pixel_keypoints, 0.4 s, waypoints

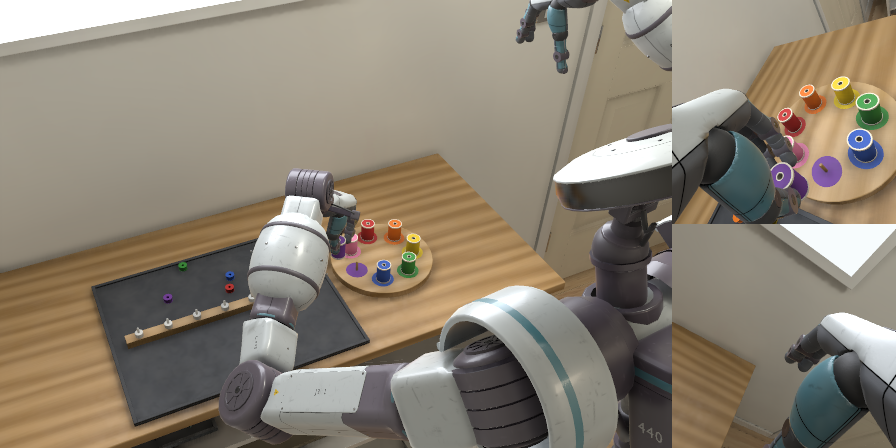R 433 -365 1591, -1 76 65, -36 -60 71, 119, tips 21 -14 152, 30 130 154, 6 130 155. L 7 39 1734, -2 77 64, -37 59 -72, 24, tips 21 -36 153, 34 -80 155, 8 -81 154. Camera 1272, 1 -77 -64

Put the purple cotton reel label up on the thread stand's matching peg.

R715158500723262500686218500t500500500 L521470517517536520522524514t501486496i498508498m500507497
